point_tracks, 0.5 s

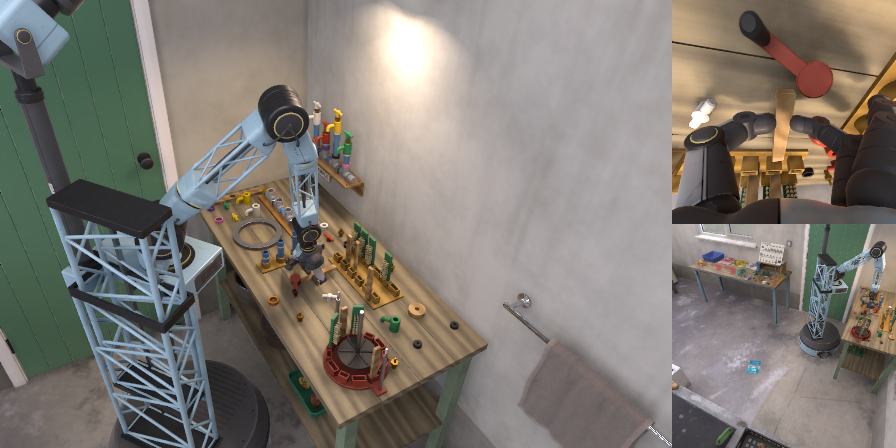R -93 195 1834, 2 66 75, -62 -58 53, 16, tips 0 -22 158, 30 112 167, 0 17 160, -30 114 165. Base. Camera 1291, 5 -80 -59
0: (308.3, 255.5, 1.744)
1: (313.1, 278.1, 1.825)
2: (307.5, 272.1, 1.844)
3: (0.000, -0.022, 0.158)
4: (0.030, 0.112, 0.167)
5: (0.000, 0.017, 0.160)
6: (-0.030, 0.114, 0.165)
base: (0.000, 0.000, 0.000)

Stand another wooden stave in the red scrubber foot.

0: (308.5, 237.6, 1.669)
1: (309.8, 262.6, 1.747)
2: (307.4, 258.5, 1.760)
3: (0.000, -0.015, 0.155)
4: (0.030, 0.108, 0.170)
5: (0.000, 0.006, 0.155)
6: (-0.030, 0.102, 0.173)
